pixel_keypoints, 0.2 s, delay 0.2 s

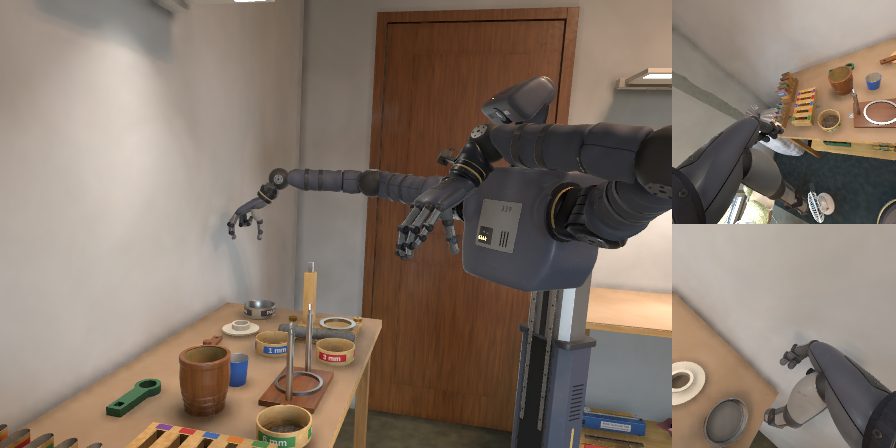R -302 39 1612, -4 99 12, -100 -5 2, 71, tips 15 3 124, 24 87 125, 6 91 125, -10 40 66, -21 39 60. L 167 46 865, -4 99 12, 91 -1 42, 96, tips 15 12 123, 21 -106 124, 4 -106 125, -13 -107 122, -28 -104 102. Base. Camera 528, 4 -99 -12

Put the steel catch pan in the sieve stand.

R411498506417551506402550506t500519500i500483500m500480500r500500500l501500501 L595437500616535500564538500 B500500500
